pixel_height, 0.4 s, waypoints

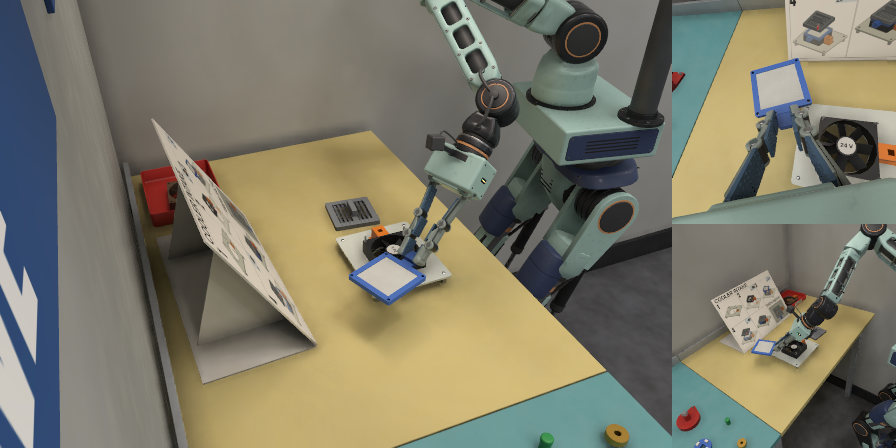R 125 626 814, -50 73 -47, -68 0 73, 21. Base. Camera 741, -1 57 82, 100 2 0

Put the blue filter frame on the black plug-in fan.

R426214122501533500479 B500500500
